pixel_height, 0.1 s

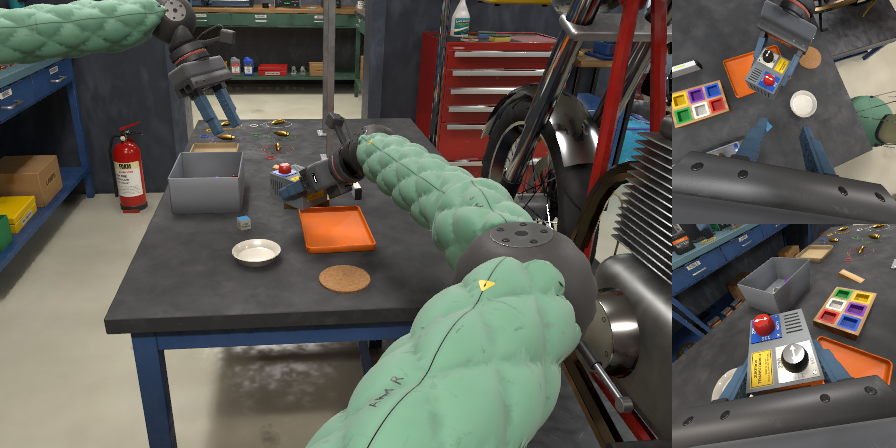R -61 398 1011, -63 54 55, 66 1 75, 70. L -201 280 1026, 45 87 -21, -44 1 -90, 46. Camera 506, 1 43 91, 100 -2 0

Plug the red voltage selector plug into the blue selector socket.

R316191094500515499490 L221122228500500500500
